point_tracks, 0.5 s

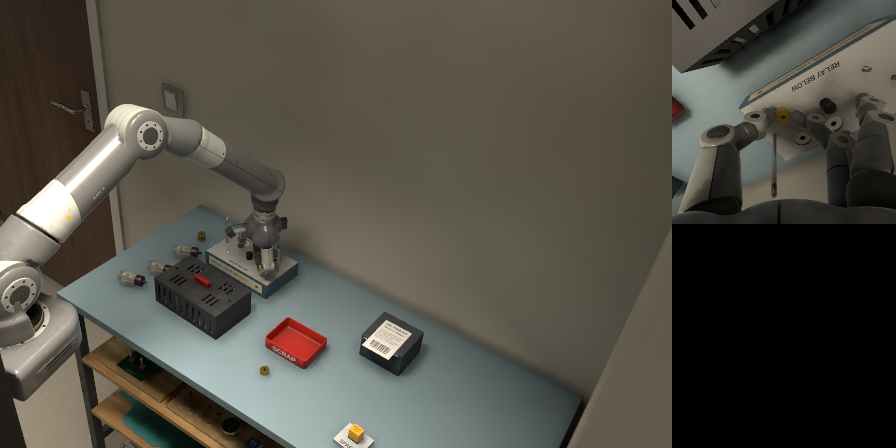R -207 111 1870, -11 77 63, -36 -62 70, 18, tips 0 -23 175, 30 99 175, 0 19 177, -30 97 175. Base. Camera 1272, 9 -81 -58
0: (261.9, 230.0, 1.794)
1: (261.9, 267.7, 1.857)
2: (258.0, 258.6, 1.883)
3: (0.000, -0.023, 0.175)
4: (0.030, 0.099, 0.175)
5: (0.000, 0.019, 0.177)
6: (-0.030, 0.097, 0.175)
base: (0.000, 0.000, 0.000)

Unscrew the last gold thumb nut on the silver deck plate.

0: (264.3, 228.9, 1.799)
1: (263.9, 264.4, 1.869)
2: (256.3, 261.7, 1.873)
3: (0.000, -0.014, 0.172)
4: (0.030, 0.098, 0.175)
5: (0.000, 0.006, 0.172)
6: (-0.030, 0.095, 0.176)
